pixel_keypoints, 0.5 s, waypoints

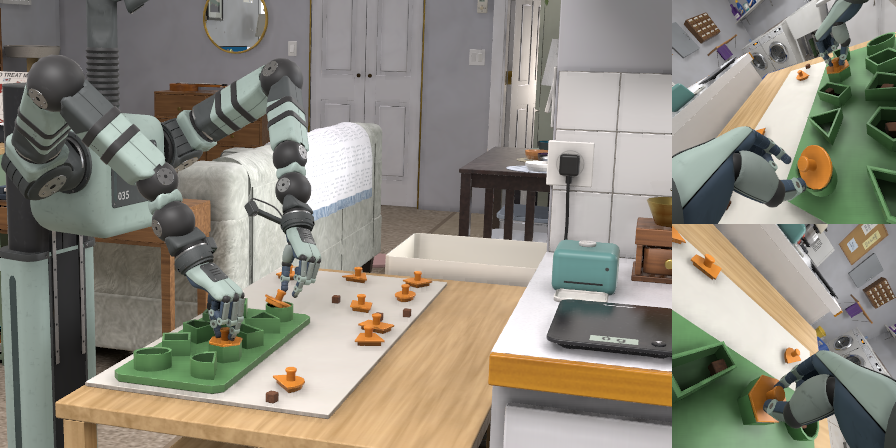R -179 177 1655, 1 98 18, 82 10 -56, 7, tips 13 25 105, 13 50 106, 6 38 52, -8 36 47. L -85 121 1901, -27 96 6, -57 -21 79, 13, tips 12 -21 105, 13 -58 106, 5 -36 62, -9 -34 56. Base. Camera 1305, 2 -98 -18

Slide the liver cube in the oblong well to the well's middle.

R388529497381634500400639495t500492500i499510500m500499505r500498508 L445486485435577493447584490t500503500i500497500m500500500r500500500 B500500500
